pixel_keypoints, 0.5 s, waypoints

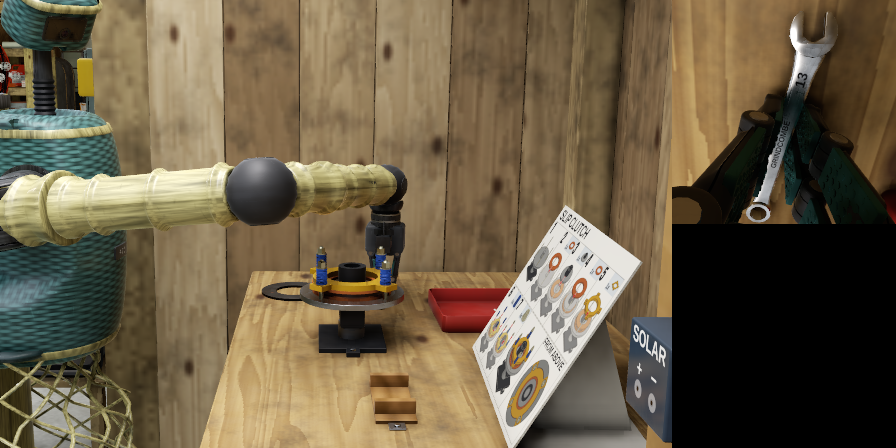R 104 144 1872, -1 98 19, 99 4 -15, 13. Base. Camera 512, 1 -98 -19

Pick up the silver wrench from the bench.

R550494490544576489554576491 B500500500
